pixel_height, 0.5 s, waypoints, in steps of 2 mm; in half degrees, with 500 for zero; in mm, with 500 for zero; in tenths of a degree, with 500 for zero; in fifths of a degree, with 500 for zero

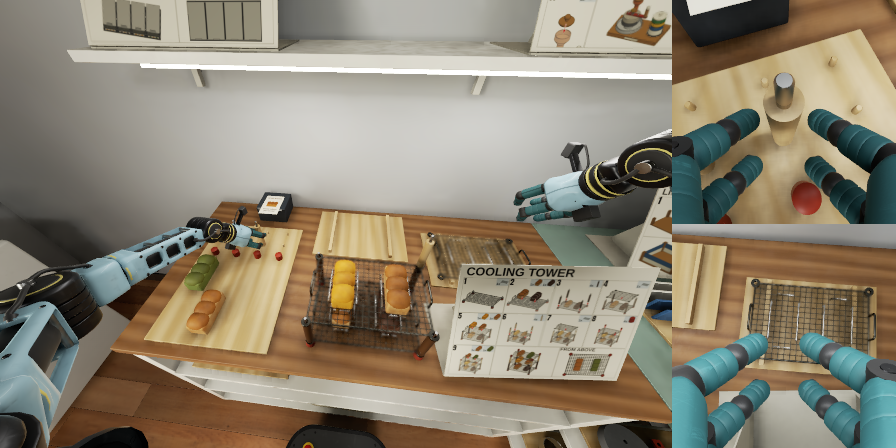R 433 325 383, 2 85 53, 100 -1 -3, 20, tips 18 -18 131, 19 18 131, -19 18 131, -19 -18 131. L -287 596 546, 28 77 58, 90 0 -43, 30, tips 19 23 131, 19 -24 131, -19 -23 131, -19 23 131. Base. Head 6 44. Camera 1515, 0 70 72, 100 0 0

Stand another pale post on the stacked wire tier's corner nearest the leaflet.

R529208595500500500501t500500500i500500500m500500500r500500500 L255236460500500500484t500492501i500509500m500509500r500493500 B500500500 E500500
